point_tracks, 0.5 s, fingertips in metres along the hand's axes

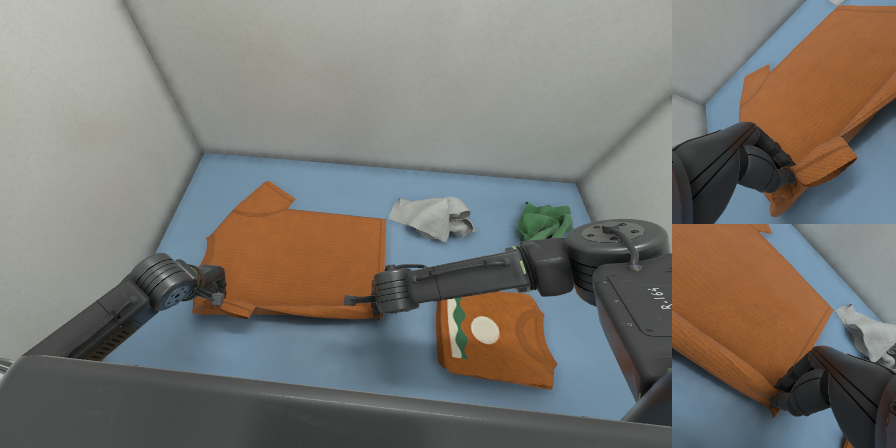R 93 199 693, -4 80 59, 10 -59 80, 0, tips 14 32 105, 18 43 106, 3 44 105, -11 38 102, -23 40 92. L -258 163 657, -3 76 65, -10 64 -76, 0, tips 10 -34 105, 18 -42 105, 1 -43 105, -11 -38 102, -23 -39 92. Base. Head 6 57. Camera 1527, 0 -54 -84
0: (381.9, 271.7, 0.622)
1: (375.1, 311.7, 0.685)
2: (375.0, 304.7, 0.701)
3 thumb: (0.014, 0.032, 0.105)
4 index: (0.018, 0.043, 0.106)
5 middle: (0.003, 0.044, 0.105)
6 ring: (-0.011, 0.038, 0.102)
7 little: (-0.023, 0.040, 0.092)
10: (204.6, 259.8, 0.579)
11: (216.6, 300.6, 0.649)
12: (220.2, 293.0, 0.664)
13 thumb: (0.010, -0.034, 0.105)
14 index: (0.018, -0.042, 0.105)
15 middle: (0.001, -0.043, 0.105)
16 ring: (-0.011, -0.038, 0.102)
17 little: (-0.023, -0.039, 0.092)
base: (0.000, 0.000, 0.000)
head: (0.100, 1.002)

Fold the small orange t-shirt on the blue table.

0: (381.6, 256.4, 0.650)
1: (375.6, 303.9, 0.688)
2: (375.3, 298.5, 0.706)
3 thumb: (0.017, 0.068, 0.085)
4 index: (0.015, 0.023, 0.095)
5 middle: (0.004, 0.034, 0.100)
6 ring: (-0.010, 0.038, 0.102)
7 little: (-0.023, 0.041, 0.092)
10: (217.0, 228.9, 0.621)
11: (222.9, 276.9, 0.671)
12: (226.6, 271.3, 0.689)
13 thumb: (0.017, -0.068, 0.085)
14 index: (0.016, -0.024, 0.096)
15 middle: (0.004, -0.033, 0.100)
16 ring: (-0.010, -0.039, 0.103)
